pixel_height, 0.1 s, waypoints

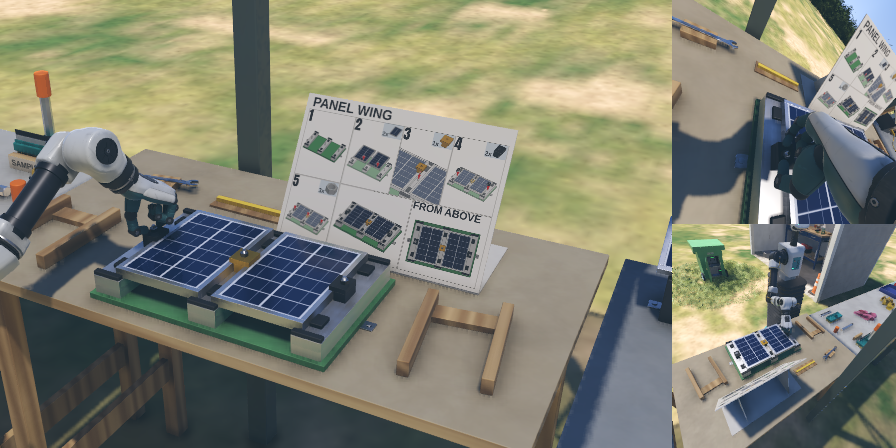R -322 741 1359, -1 100 0, 76 0 65, 10, tips 14 28 107, 20 63 107, 7 45 63, -10 42 56, -22 42 51. Base. Camera 811, 1 47 88, 100 -2 0

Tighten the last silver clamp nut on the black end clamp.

R153231071499501500499t500501500i500500500m500499500r500500500l501499501 B500500500
